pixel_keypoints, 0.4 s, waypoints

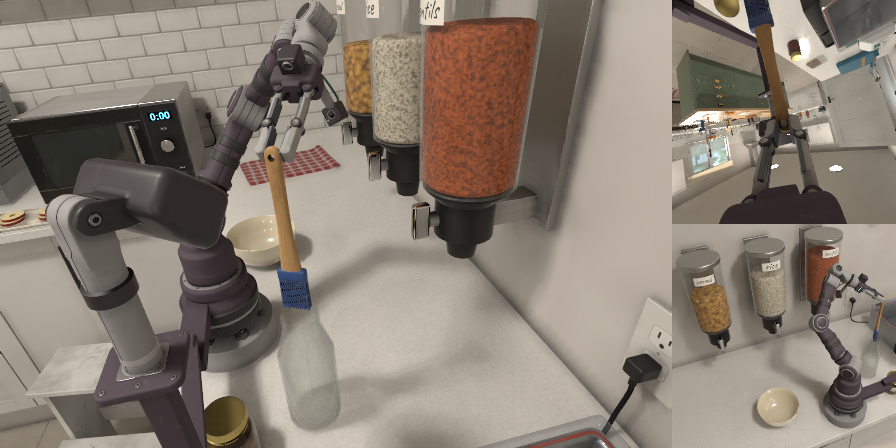R -60 -82 418, -19 88 -44, 96 7 -28, 14. Camera 542, -8 -86 -50

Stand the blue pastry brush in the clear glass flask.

R480425637452546649467548659
